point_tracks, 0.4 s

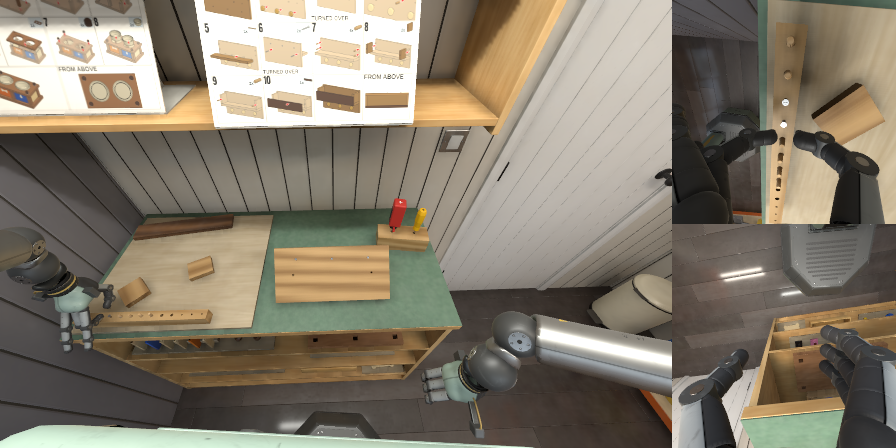R 286 423 622, -1 68 73, -100 -3 2, 83, tips 0 -51 145, 23 49 146, 0 50 147, -23 50 147. L -678 261 717, 1 71 71, -3 -71 71, 16, tips 0 19 129, 23 -103 129, 0 -14 130, -23 -99 133. Base. Head 2 47. Camera 1642, 0 -68 -73
0: (466.1, 378.9, 0.534)
1: (467.9, 390.1, 0.621)
2: (426.9, 388.3, 0.623)
3: (0.000, -0.051, 0.145)
4: (0.023, 0.049, 0.146)
5: (0.000, 0.050, 0.147)
6: (-0.023, 0.050, 0.147)
10: (72.4, 291.2, 0.632)
11: (107.9, 306.2, 0.730)
12: (100.2, 317.9, 0.705)
13: (0.000, 0.019, 0.129)
14: (0.023, -0.103, 0.129)
15: (0.000, -0.014, 0.130)
16: (-0.023, -0.099, 0.133)
base: (0.000, 0.000, 0.000)
head: (0.040, 0.820)

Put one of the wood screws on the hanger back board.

0: (466.3, 379.1, 0.534)
1: (468.1, 390.2, 0.620)
2: (426.9, 388.4, 0.622)
3: (0.000, -0.052, 0.145)
5: (0.000, 0.049, 0.147)
10: (73.1, 291.1, 0.633)
11: (108.4, 306.0, 0.730)
12: (100.8, 317.7, 0.705)
13: (0.000, 0.018, 0.128)
14: (0.023, -0.103, 0.130)
15: (0.000, -0.015, 0.131)
16: (-0.023, -0.103, 0.129)
head: (0.038, 0.820)
